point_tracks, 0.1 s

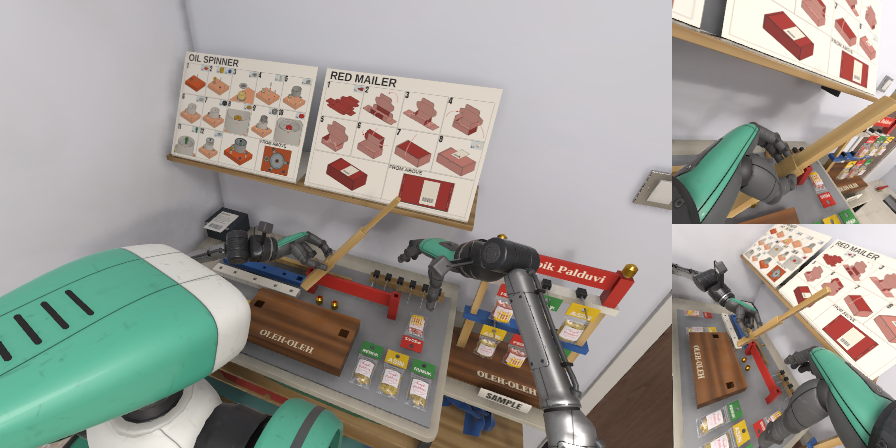R 163 113 702, -23 70 67, -31 -71 63, 96, tips 15 -12 123, 21 106 124, 4 106 125, -13 107 122, -28 104 102. L -26 95 888, 80 59 11, -37 63 -68, 18, tips 15 -29 124, 24 -62 125, 6 -62 125, -10 -43 56, -22 -42 50. Base. Camera 841, 3 -81 -59
0: (442.0, 239.3, 0.621)
1: (429.7, 303.7, 0.665)
2: (403.3, 256.9, 0.738)
3: (0.015, -0.012, 0.123)
4: (0.021, 0.106, 0.124)
5: (0.004, 0.106, 0.125)
6: (-0.013, 0.107, 0.122)
7: (-0.028, 0.104, 0.102)
10: (286.3, 232.8, 0.874)
11: (321.7, 265.6, 0.875)
12: (327.5, 255.1, 0.901)
13: (0.015, -0.029, 0.124)
14: (0.024, -0.062, 0.125)
15: (0.006, -0.062, 0.125)
16: (-0.010, -0.043, 0.056)
17: (-0.022, -0.042, 0.050)
base: (0.000, 0.000, 0.000)

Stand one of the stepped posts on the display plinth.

10: (290.2, 240.8, 0.866)
11: (329.8, 268.8, 0.857)
12: (333.3, 262.4, 0.874)
13: (0.018, -0.055, 0.114)
14: (0.021, -0.049, 0.120)
15: (0.006, -0.050, 0.120)
16: (-0.010, -0.044, 0.056)
17: (-0.021, -0.042, 0.050)
